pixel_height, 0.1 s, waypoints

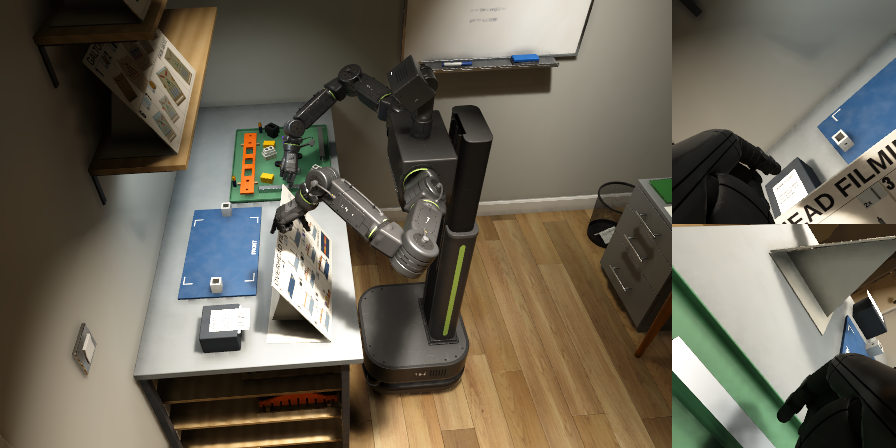R -197 1339 1635, -22 97 -1, 5 0 -100, 21, tips 13 16 105, 13 63 105, 5 37 62, -8 34 56, -18 33 50. L -145 1062 1087, 0 100 0, 100 0 8, 60, tips 13 11 103, 13 -88 104, 5 -37 62, -9 -34 55, -18 -33 51. Base. Camera 1386, -1 69 72, 100 2 0

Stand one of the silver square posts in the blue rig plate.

R289183037499501500499t500500500i500500500m500500500r500500499l500500500 L289229324500500500499t500500500i500499500m500500500r500500500l500500500 B500501500
